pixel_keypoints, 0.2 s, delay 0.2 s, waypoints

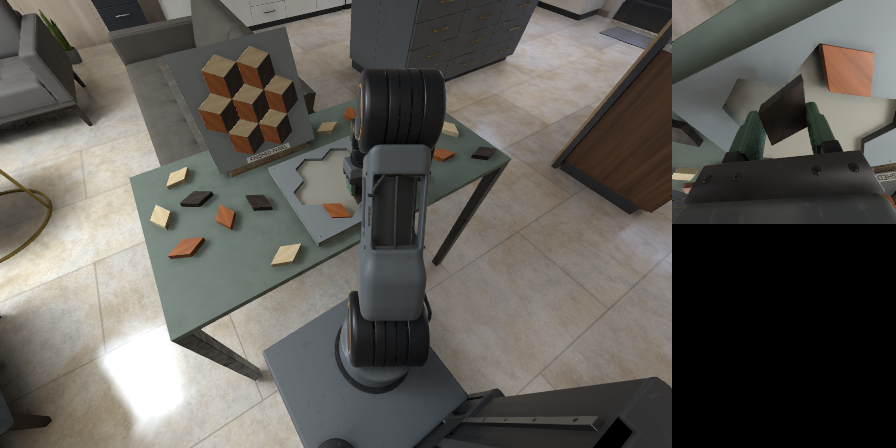R 73 -112 826, 0 57 82, -94 28 -20, 51. Base. Camera 1530, 0 -57 -82

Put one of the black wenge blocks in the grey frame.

R547391535549431533533442529
